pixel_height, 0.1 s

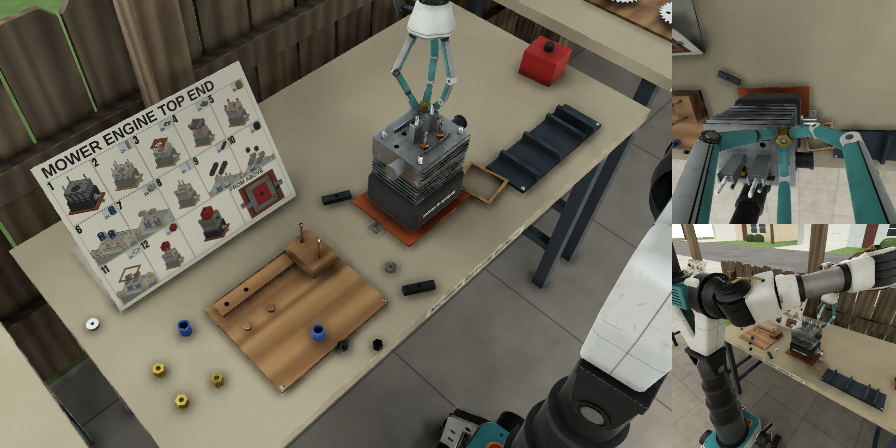R 171 825 945, 1 98 -21, 98 3 18, 20, tips 0 -17 198, 14 7 199, -14 9 199. Base. Camera 1024, 0 79 62, 100 0 0

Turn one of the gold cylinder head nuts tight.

R424103199500500500503t500500500i502502500m499500500 B500500500
